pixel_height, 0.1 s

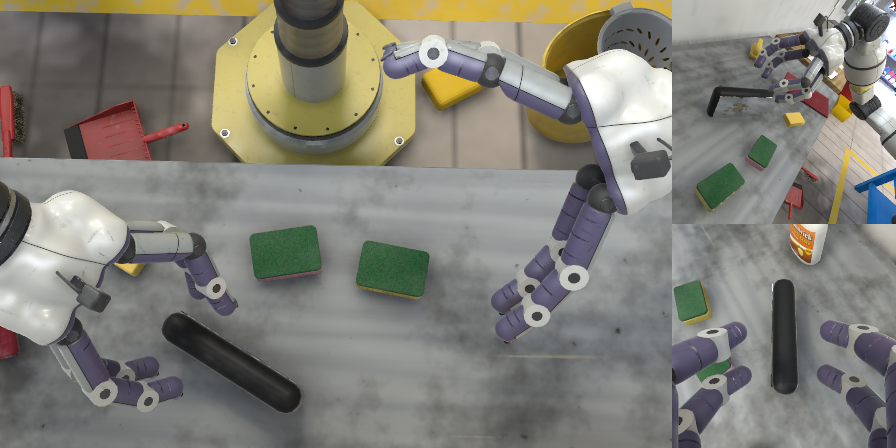R -178 836 69, 56 76 -32, -52 3 -85, 83, tips 29 -54 234, 29 54 234, -29 54 235, -29 -54 235. L 111 698 194, -89 35 -28, -43 -49 76, 202, tips 29 147 211, 29 -148 215, -29 -148 215, -29 147 215. Camera 1006, 0 97 23, 100 0 0

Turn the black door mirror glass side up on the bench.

R183335165501500501498t500502500i500498500m500498500r500502500 L442198308t500499501i500500500m500500500r500500500
